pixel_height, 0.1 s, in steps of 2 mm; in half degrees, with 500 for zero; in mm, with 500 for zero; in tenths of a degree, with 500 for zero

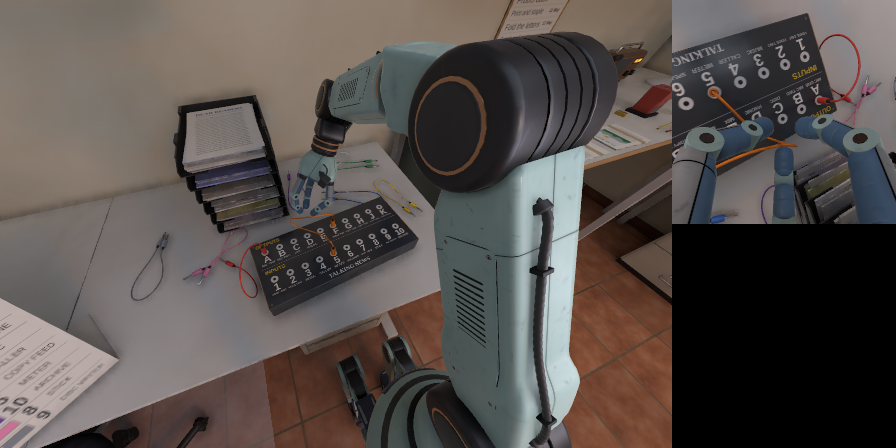R -75 433 394, -31 89 -34, -90 -16 41, 23, tips 0 -19 147, 17 10 146, -17 10 146. Base. Camera 1393, 0 79 62, 100 0 0

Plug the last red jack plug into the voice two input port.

R284210479515469498500i500500500m500500500 B500500500
